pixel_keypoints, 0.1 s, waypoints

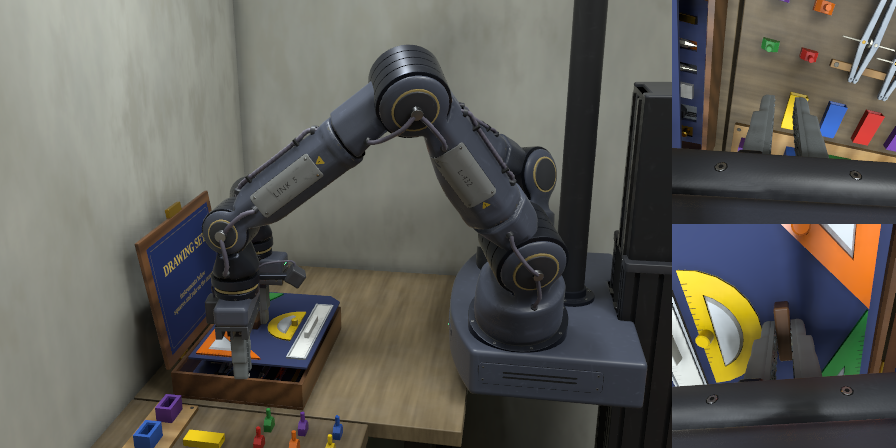R -141 167 1404, 3 94 33, -98 -4 21, 11. L -140 213 1150, 3 94 33, -6 33 -94, 16. Base. Camera 695, -3 -94 -33

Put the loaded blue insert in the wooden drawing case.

R409553490418645492408643490 L402601500404719500408702500 B500500500
